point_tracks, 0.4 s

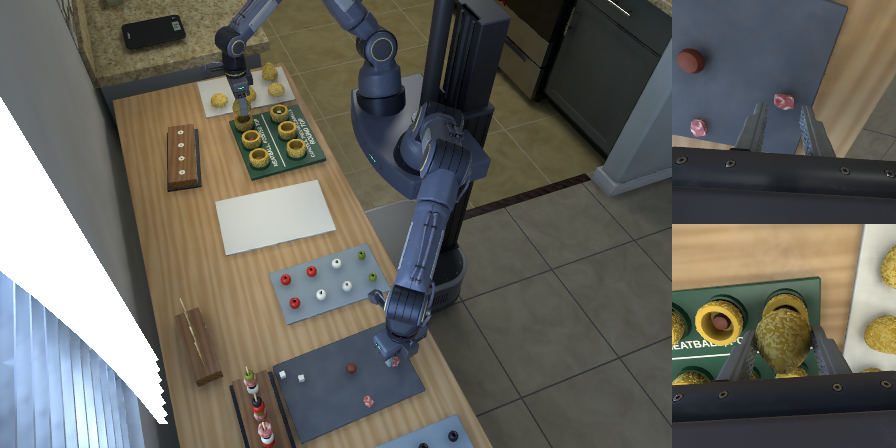R -294 -369 1692, 0 63 78, -35 -73 59, 54. L 137 298 1228, 0 63 78, 85 -41 33, 33. Base. Camera 1191, 0 -63 -78
0: (234.9, 72.2, 1.598)
1: (243.6, 111.9, 1.670)
2: (237.6, 97.6, 1.713)
10: (400.3, 329.8, 1.134)
11: (405.1, 349.1, 1.236)
12: (385.8, 360.8, 1.219)
base: (0.000, 0.000, 0.000)

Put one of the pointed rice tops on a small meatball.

0: (234.7, 72.0, 1.600)
1: (243.4, 111.7, 1.672)
2: (237.5, 97.5, 1.715)
10: (399.4, 328.9, 1.135)
11: (404.3, 348.3, 1.237)
12: (385.1, 359.9, 1.219)
